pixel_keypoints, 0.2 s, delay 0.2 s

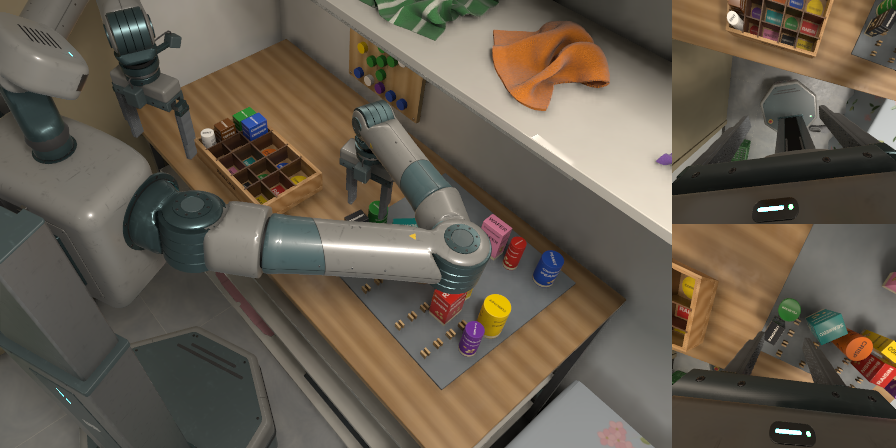R 73 -44 1343, -1 62 79, 83 44 -33, 72. L -358 -174 1202, -1 62 78, 89 37 -28, 128. Base. Camera 1177, 0 -62 -79

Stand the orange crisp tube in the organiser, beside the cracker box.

R578455473555495475590521474 L314306500 B500500500
